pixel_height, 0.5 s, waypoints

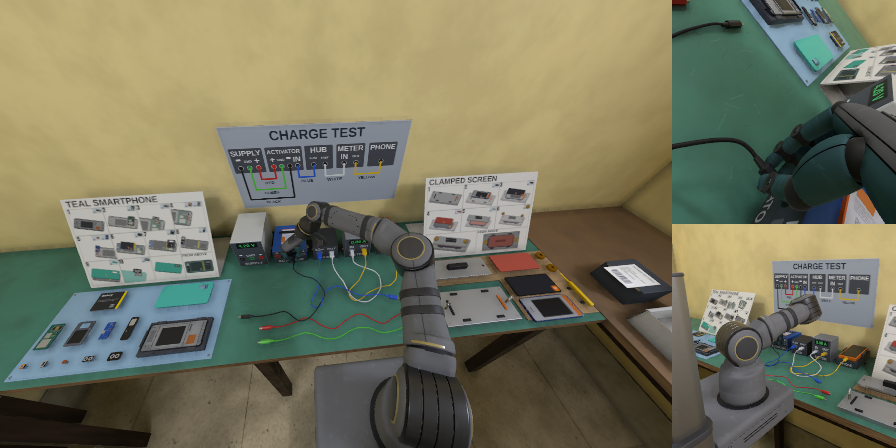R -150 641 483, 0 100 0, -97 0 -24, 5, tips 14 30 104, 18 48 106, 3 46 105. Base. Head -6 44. Camera 690, 0 70 72, 100 0 0

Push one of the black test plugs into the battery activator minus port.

R293257048500500500495t502525489i499487494m501490495 B500500500
